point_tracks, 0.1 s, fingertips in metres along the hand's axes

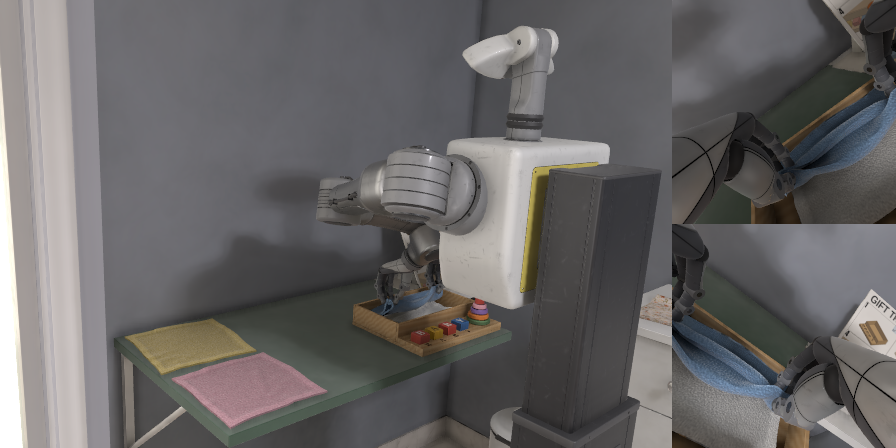R 304 194 1893, -11 95 29, -64 -29 72, 5, tips 18 44 133, 25 64 136, 6 65 136, -11 58 131. L 162 214 1776, -10 95 28, 63 28 -72, 5, tips 18 -45 132, 24 -65 135, 6 -67 135, -11 -62 132. Base. Camera 669, 4 -98 -22
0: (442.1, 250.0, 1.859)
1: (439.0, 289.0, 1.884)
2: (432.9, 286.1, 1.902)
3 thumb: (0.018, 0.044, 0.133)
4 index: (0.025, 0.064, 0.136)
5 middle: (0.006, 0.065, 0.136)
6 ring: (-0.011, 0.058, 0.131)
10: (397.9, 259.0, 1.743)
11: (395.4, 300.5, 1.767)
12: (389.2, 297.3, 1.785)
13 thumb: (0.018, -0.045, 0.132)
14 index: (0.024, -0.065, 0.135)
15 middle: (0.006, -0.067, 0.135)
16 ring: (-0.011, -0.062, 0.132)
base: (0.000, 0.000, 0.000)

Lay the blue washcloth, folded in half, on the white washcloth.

0: (442.2, 250.5, 1.859)
1: (438.5, 289.2, 1.886)
2: (433.5, 286.8, 1.900)
3 thumb: (0.018, 0.060, 0.127)
4 index: (0.023, 0.051, 0.130)
5 middle: (0.006, 0.058, 0.133)
10: (398.4, 259.7, 1.741)
11: (395.1, 300.8, 1.768)
12: (390.1, 298.2, 1.782)
13 thumb: (0.019, -0.058, 0.127)
14 index: (0.023, -0.054, 0.131)
15 middle: (0.006, -0.061, 0.133)
16 ring: (-0.011, -0.062, 0.131)
